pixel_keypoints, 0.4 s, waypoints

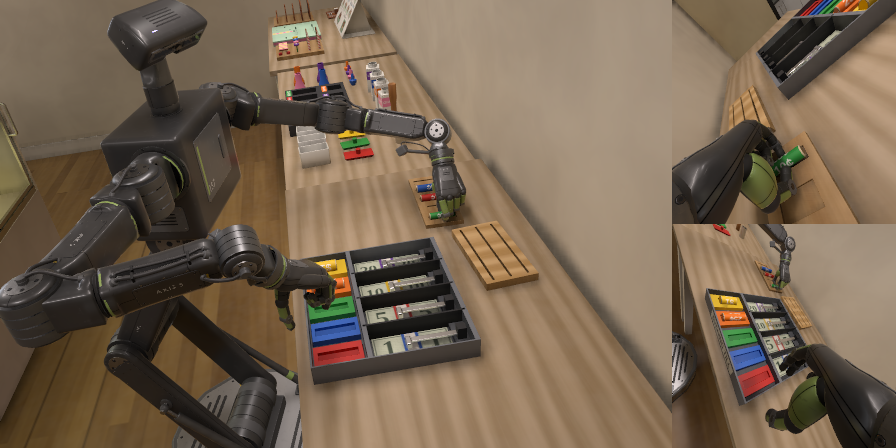R -51 154 1021, 13 84 53, 73 -44 53, 59, tips 15 10 124, 24 84 125, 7 84 126, -10 40 66, -21 39 59. L 284 -18 1537, 12 84 53, -8 -53 85, 5, tips 18 -32 106, 18 -60 108, 6 -43 67, -10 -40 59, -21 -40 53. Base. Camera 847, -12 -84 -53

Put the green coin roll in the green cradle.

R459547500454646501485613499t500500500i500500500m500500500r500500500l500500500 L601403472601463471603468476t501490495i502511494m500499497r499499498l500498497 B500500500
